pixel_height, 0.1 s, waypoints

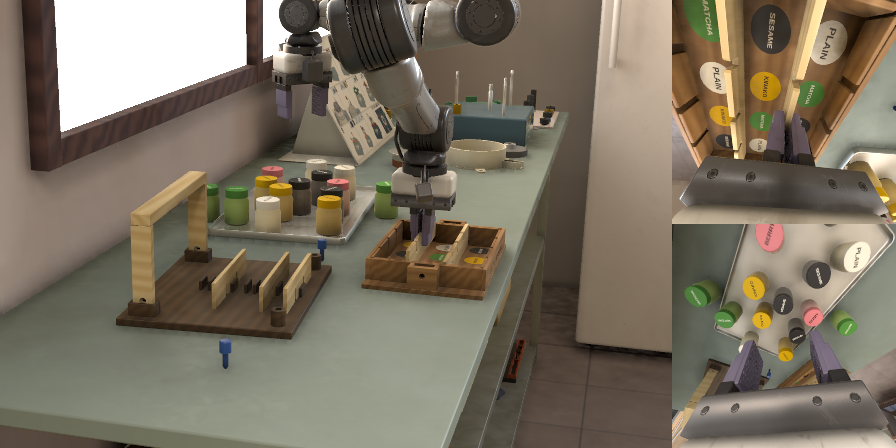R -55 340 2003, 0 100 0, 86 0 51, 59. L 145 489 1712, 0 100 -1, -97 0 26, 5. Base. Camera 539, 0 27 96, 100 -2 0

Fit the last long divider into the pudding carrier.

R301109198 L421241039499500500495 B500500500
